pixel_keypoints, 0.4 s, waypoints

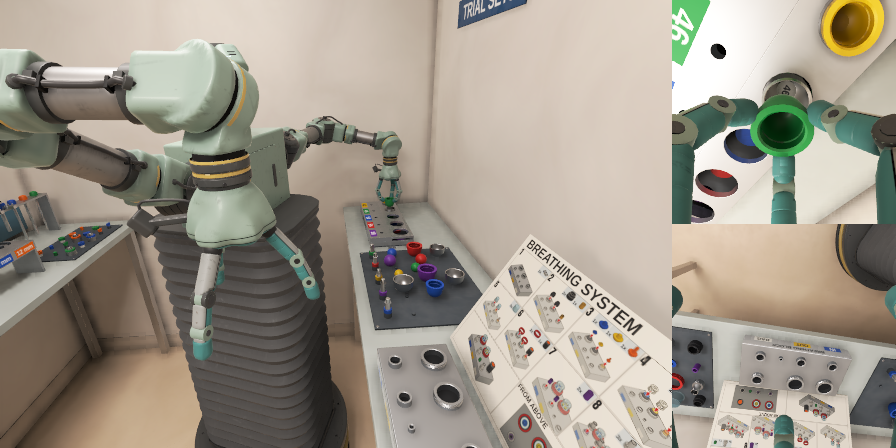R -110 93 426, 5 92 39, 31 -39 87, 142, tips 0 -82 147, 71 41 147, -71 41 147. L 233 -112 1506, 5 92 38, 38 -37 85, 39, tips 0 27 146, 25 -14 146, -24 -14 145. Base. Camera 583, -5 -92 -39

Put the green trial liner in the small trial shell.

R393475499 L553420503553458499551462507t500488496i485509494m514508494 B500500500
